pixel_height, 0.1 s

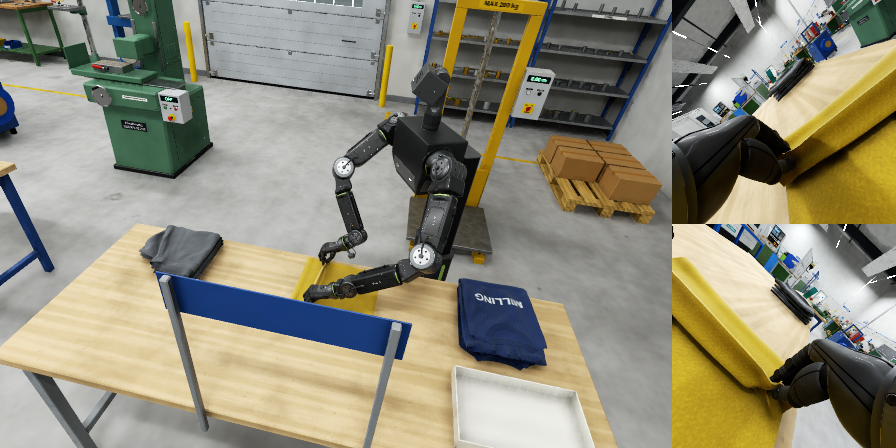R 27 1123 1264, -22 98 2, -97 -22 10, 0, tips 12 33 105, 23 41 105, 5 45 107, -11 38 103, -23 40 92. L -21 1122 1031, -33 94 7, 92 34 -19, 0, tips 15 -38 102, 18 -51 106, 4 -47 105, -10 -42 102, -24 -44 92. Base. Camera 1155, 4 58 81, 100 -7 0

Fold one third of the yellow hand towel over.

R324262028t503525489i493489495m499491495r500500500l500500500 L310300029500500501500t500485493i499515495m500506497r500499500l500500500 B500500500
